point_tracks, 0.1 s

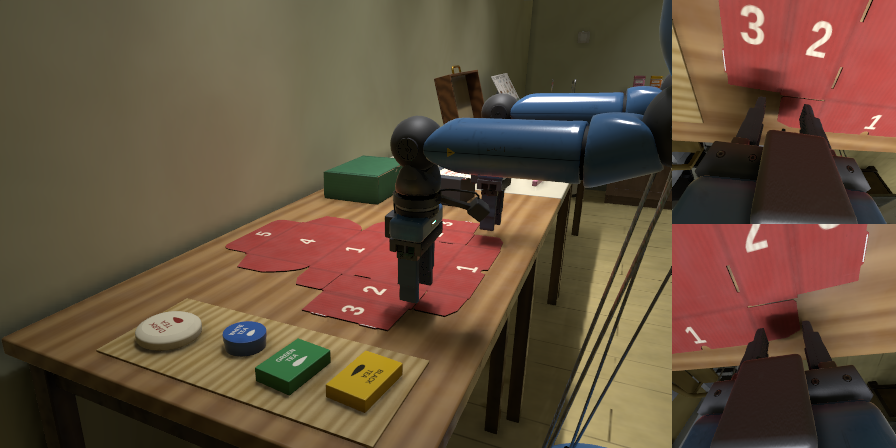R 324 -5 1126, -2 97 25, 48 -21 85, 50. L 125 94 833, 5 93 38, 48 -35 80, 50. Base. Camera 396, -2 -95 -31
0: (495.1, 163.3, 1.097)
1: (485.6, 223.9, 1.097)
2: (493.6, 217.2, 1.156)
10: (416.1, 211.5, 0.788)
11: (423.5, 274.1, 0.861)
12: (407.0, 294.2, 0.805)
base: (0.000, 0.000, 0.000)

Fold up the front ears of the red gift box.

0: (494.8, 163.1, 1.097)
1: (485.2, 223.7, 1.096)
2: (493.3, 217.0, 1.156)
10: (433.1, 210.8, 0.790)
11: (439.4, 273.1, 0.864)
12: (424.1, 293.3, 0.808)
